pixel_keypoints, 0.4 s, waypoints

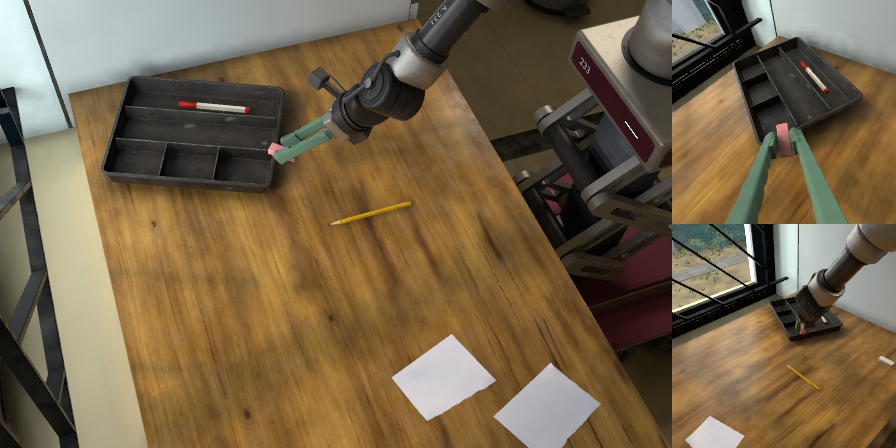R -83 -130 1375, -64 25 73, 33 -77 55, 17. Camera 1150, 4 -56 -83

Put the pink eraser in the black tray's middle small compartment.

R403331512359389503361372500
